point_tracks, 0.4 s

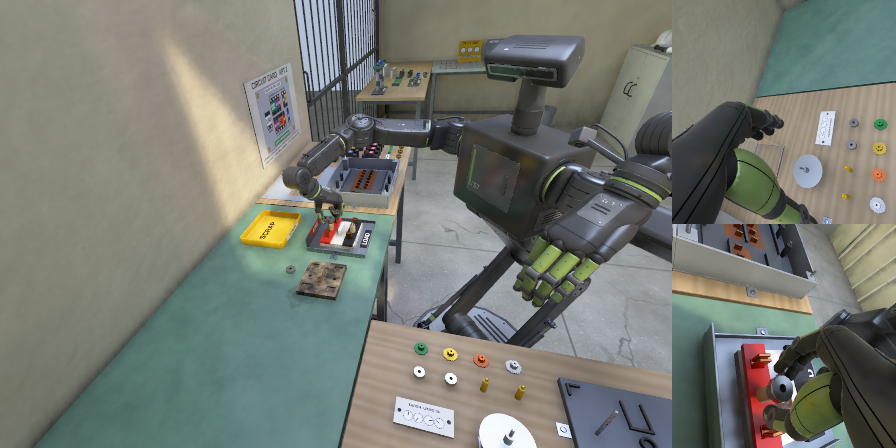R -22 -21 1083, 8 82 57, 80 -40 45, 35, tips 15 22 124, 24 72 125, 6 72 125, -10 40 66, -22 39 59. L 328 76 478, 8 81 58, 93 -27 25, 96, tips 15 12 123, 21 -106 124, 4 -106 125, -13 -107 122, -28 -104 102. Base. Camera 1537, -8 -81 -58
0: (325.0, 185.8, 1.015)
1: (322.0, 220.1, 1.071)
2: (335.0, 213.8, 1.096)
3: (0.015, 0.022, 0.124)
4: (0.024, 0.072, 0.125)
5: (0.006, 0.072, 0.125)
6: (-0.010, 0.040, 0.066)
7: (-0.022, 0.039, 0.059)
10: (581.8, 206.8, 0.408)
11: (581.0, 262.1, 0.492)
12: (522.5, 286.2, 0.463)
13: (0.015, 0.012, 0.123)
14: (0.021, -0.106, 0.124)
15: (0.004, -0.106, 0.125)
16: (-0.013, -0.107, 0.122)
17: (-0.028, -0.104, 0.102)
base: (0.000, 0.000, 0.000)

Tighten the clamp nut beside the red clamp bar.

0: (325.1, 185.6, 1.015)
1: (323.5, 219.1, 1.074)
2: (333.6, 214.5, 1.092)
3: (0.015, 0.030, 0.124)
4: (0.024, 0.063, 0.125)
5: (0.006, 0.067, 0.125)
7: (-0.021, 0.039, 0.059)
10: (581.7, 206.7, 0.408)
11: (581.0, 262.0, 0.492)
12: (522.5, 286.2, 0.463)
